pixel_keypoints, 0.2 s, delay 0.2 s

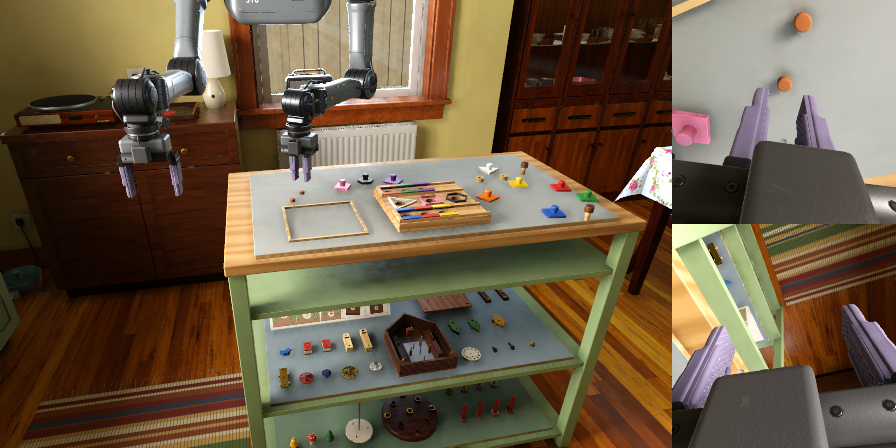R -410 -77 1033, 1 89 45, -100 4 -5, 94. L -100 -139 1315, 2 89 46, -95 -13 30, 26. Base. Camera 542, -1 -89 -45

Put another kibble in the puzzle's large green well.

R309371500 L463373505457433505472435505 B500500500
